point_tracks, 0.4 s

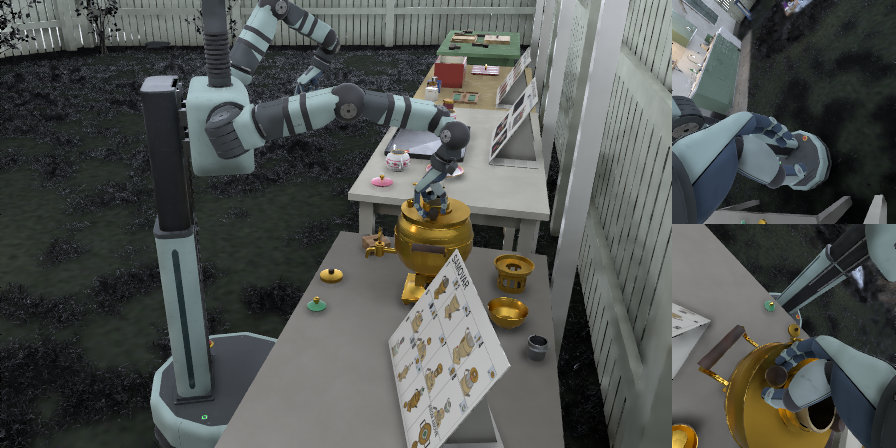R 246 -31 1517, 30 91 30, -88 14 46, 34, tips 13 16 104, 20 63 105, 5 63 105, -8 34 53. L -94 -440 2123, 13 88 46, 97 -22 13, 35, tips 13 -15 104, 20 -63 105, 6 -63 106, -8 -33 55. Base. Camera 1611, 0 -90 -44
0: (420.4, 166.1, 1.481)
1: (443.0, 209.0, 1.504)
2: (422.5, 212.2, 1.529)
3: (0.013, 0.016, 0.104)
4: (0.020, 0.063, 0.105)
5: (0.005, 0.063, 0.105)
6: (-0.008, 0.034, 0.053)
10: (303.0, 64.2, 2.068)
11: (316.0, 96.8, 2.126)
12: (300.7, 99.8, 2.119)
13: (0.013, -0.015, 0.104)
14: (0.020, -0.063, 0.105)
15: (0.006, -0.063, 0.106)
16: (-0.008, -0.033, 0.055)
base: (0.000, 0.000, 0.000)

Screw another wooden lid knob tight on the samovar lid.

0: (420.4, 169.9, 1.457)
1: (441.6, 206.5, 1.518)
2: (422.7, 215.0, 1.513)
3: (0.013, 0.017, 0.104)
5: (0.005, 0.062, 0.105)
6: (-0.008, 0.034, 0.055)
10: (302.9, 64.2, 2.068)
11: (315.9, 96.8, 2.126)
12: (300.6, 99.7, 2.119)
16: (-0.008, -0.034, 0.054)
